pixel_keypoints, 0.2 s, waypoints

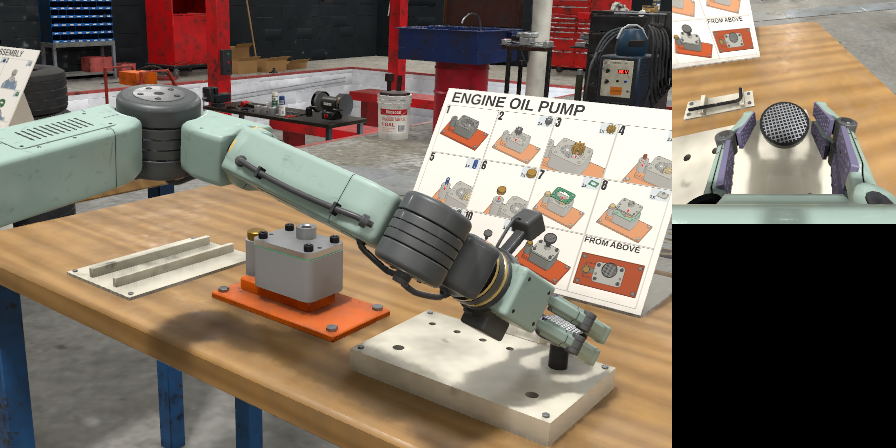R 246 115 876, 68 41 61, 57 23 -79, 72. Base. Camera 420, 1 -96 -28

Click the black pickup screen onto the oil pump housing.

R662596501702641486744668515 B500500500
